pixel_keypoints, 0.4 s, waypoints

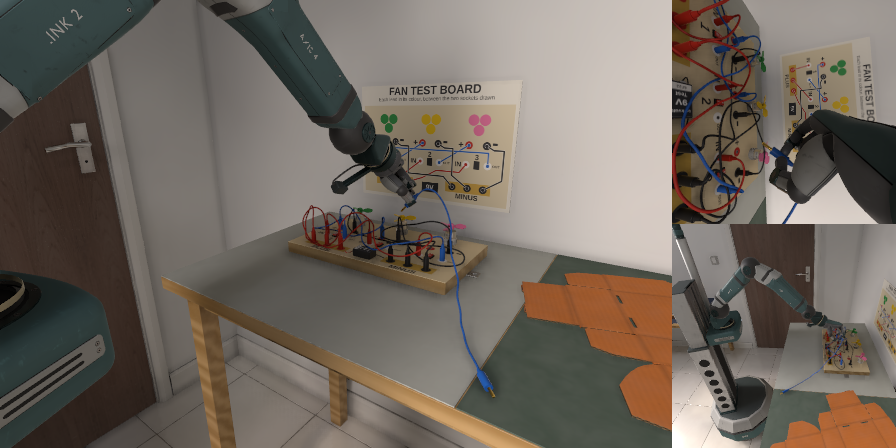R 163 -45 835, 66 71 25, 11 -42 90, 0, tips 18 36 106, 19 55 108, 7 45 62. Base. Camera 364, -3 -95 -31

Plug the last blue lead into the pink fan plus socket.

R561429528606482519603478520t501513493i503487491m500500500 B500500500
